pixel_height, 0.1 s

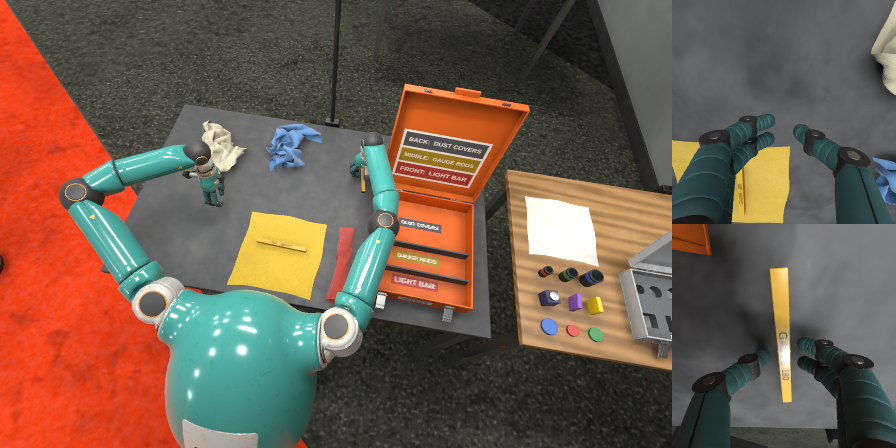R 159 1103 803, -1 98 20, -100 -1 0, 30, tips 0 -24 146, 12 23 147, -12 23 147. L -351 1021 626, 1 100 0, 17 0 99, 20, tips 0 19 146, 12 -18 146, -12 -18 147. Base. Camera 1124, 4 89 46, 100 -5 0

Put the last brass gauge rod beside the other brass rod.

R362172016500500500501t500500500i500500500m500500500 L218196103500500500499t500501500i500500500m500500500 B500500500
